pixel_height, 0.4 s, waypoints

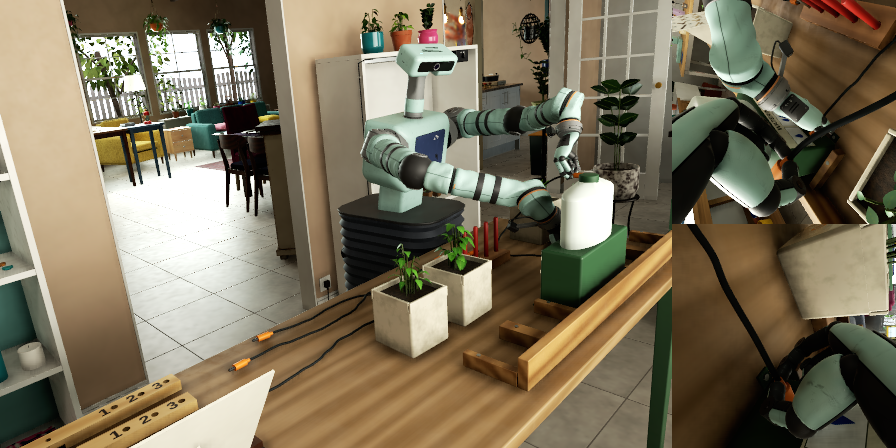R 545 525 1247, 22 89 -39, 73 11 67, 0, tips 16 29 90, 17 44 92, 5 38 53. L 592 341 1356, 37 91 -17, 72 -17 67, 0, tips 14 -28 91, 16 -43 92, 6 -38 53. Base. Camera 564, -3 29 96, 100 9 0

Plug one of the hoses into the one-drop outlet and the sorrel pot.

R570260038500500500501t499505498i500495496m500499502 L574178221500500500500t501495498i501505497m500500500 B500500500
